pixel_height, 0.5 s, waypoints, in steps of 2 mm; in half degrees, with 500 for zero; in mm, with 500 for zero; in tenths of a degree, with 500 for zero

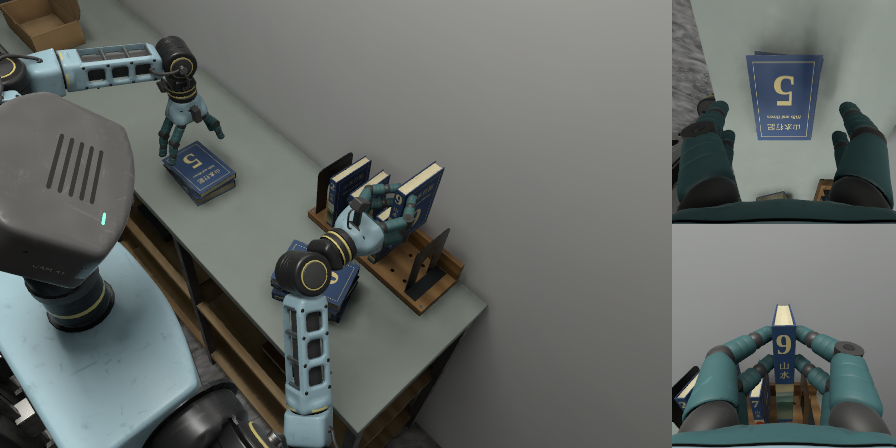R 156 661 579, 73 0 68, 68 0 -73, 16, tips 18 -16 130, 19 16 130, -19 16 130, -19 -16 130. L -272 835 884, 0 100 0, 70 0 71, 112, tips 19 66 131, 19 -66 131, -19 -66 131, -19 66 131. Base. Camera 1748, 5 78 62, 100 -7 0

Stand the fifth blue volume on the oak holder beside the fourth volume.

R393240484499499499486t500511496i500479490m500479490r500520491 L187153429500501500499i500500500m500500500r500500500 B500500500
